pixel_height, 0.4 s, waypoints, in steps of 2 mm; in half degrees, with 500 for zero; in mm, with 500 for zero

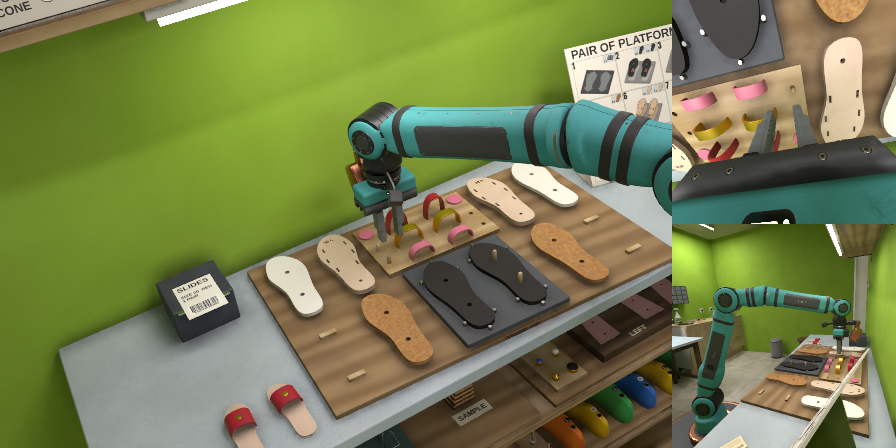R -6 848 1130, 1 100 0, -90 1 -43, 25. Camera 1746, -8 58 81, 99 13 0

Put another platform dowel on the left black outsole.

R376234441500500501500
